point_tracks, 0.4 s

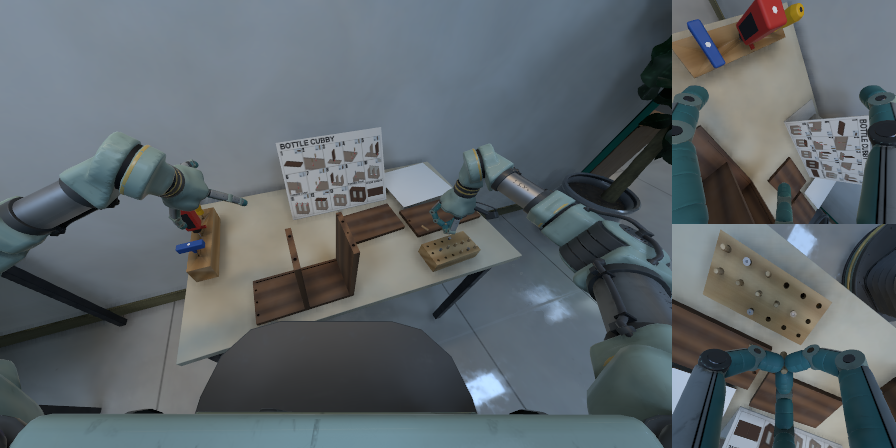R 347 10 720, 0 65 76, -94 26 -22, 2, tips 0 -9 131, 8 5 132, -8 5 132. L -321 -66 558, -10 7 99, -38 -92 2, 142, tips 0 89 143, 77 -44 143, -77 -44 143. Base. Head 0 49. Camera 688, 0 -66 -76
0: (458.7, 198.5, 0.629)
1: (446.0, 225.1, 0.722)
2: (440.2, 226.9, 0.717)
3: (0.000, -0.009, 0.131)
4: (0.008, 0.005, 0.132)
5: (-0.008, 0.005, 0.132)
10: (177.5, 185.2, 0.439)
11: (194.2, 166.7, 0.560)
12: (218.0, 226.7, 0.556)
13: (0.000, 0.089, 0.143)
14: (0.077, -0.044, 0.143)
15: (-0.077, -0.044, 0.143)
base: (0.000, 0.000, 0.000)
head: (0.001, 0.851)

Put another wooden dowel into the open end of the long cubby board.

0: (460.9, 194.4, 0.618)
1: (449.7, 221.4, 0.713)
2: (439.8, 224.5, 0.704)
3: (0.000, 0.011, 0.113)
4: (-0.018, -0.010, 0.102)
5: (0.018, -0.010, 0.102)
10: (177.5, 185.3, 0.439)
11: (194.3, 166.7, 0.560)
12: (218.1, 226.7, 0.557)
14: (0.076, -0.045, 0.143)
15: (-0.076, -0.045, 0.144)
